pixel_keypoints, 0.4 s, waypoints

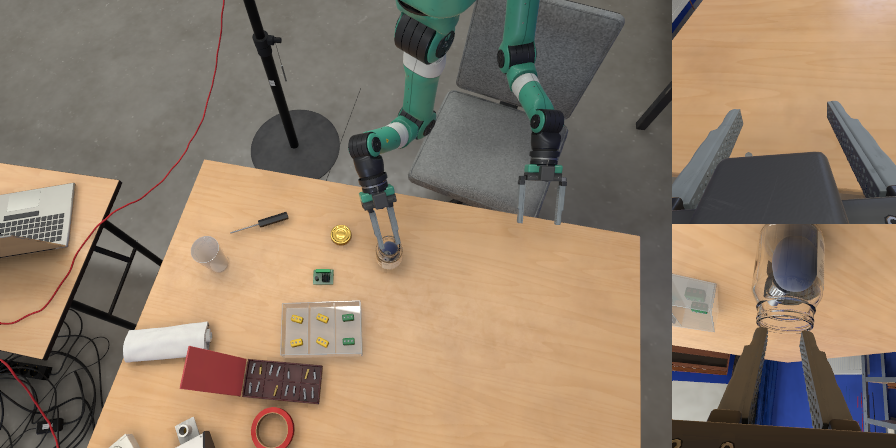R 132 43 1138, 27 92 28, 96 -29 3, 30. L 518 -12 1168, -3 99 12, -99 -5 12, 80. Base. Camera 1182, -9 -40 -91

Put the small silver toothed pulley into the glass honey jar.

R540453487542526487561517487 L704421500680490500721493500 B500500500
